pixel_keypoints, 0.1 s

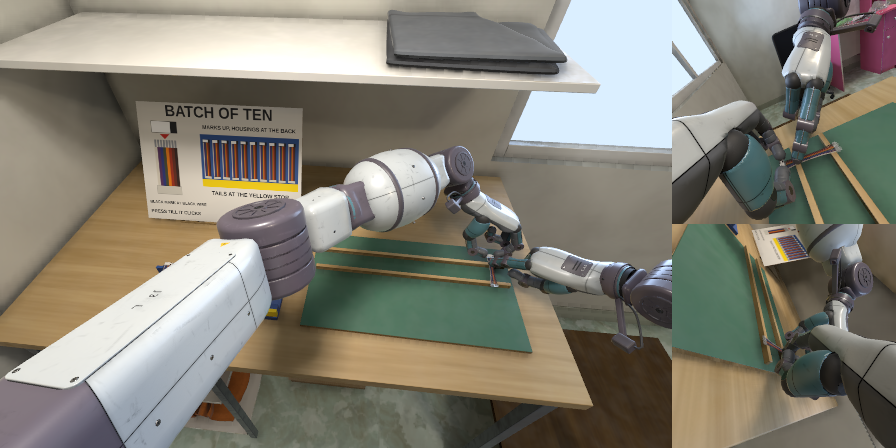R 437 123 735, 8 32 95, -75 -61 26, 0, tips 45 96 117, 40 136 150, 8 50 80. L 370 77 781, 9 84 54, -99 0 17, 3, tips 24 -41 133, 27 -74 136, 9 -56 78. Base. Head 0 46. Camera 631, 0 -70 -71

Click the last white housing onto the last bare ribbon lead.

R715569516693589511685581512t500500501i505487504m500500500 L660483503647546502655547503t500497498i501504498m500500500 B500500500
